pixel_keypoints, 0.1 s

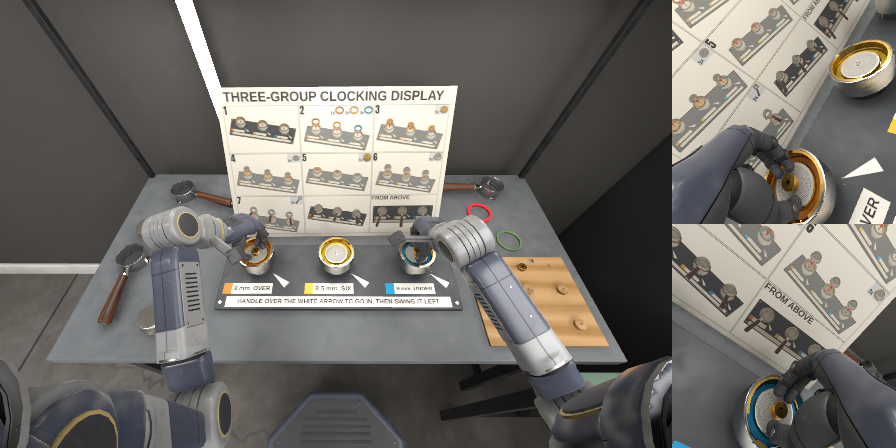R 200 63 693, 1 61 79, 4 -79 61, 26, tips 14 27 124, 23 67 125, 6 67 125, -10 41 61, -22 40 55. L -202 64 694, 0 61 79, -51 68 -52, 27, tips 15 -27 124, 24 -68 125, 6 -68 125, -10 -40 63, -21 -39 57. Base. Head 0 53. Camera 659, 0 -60 -80

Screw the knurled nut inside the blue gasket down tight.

R593492500586550499575525502t500500500i500499500m500500500r500500502l500500501 L404492500414552495421524506t500500500i499500500m500500500r500500502l500500501 B500500500
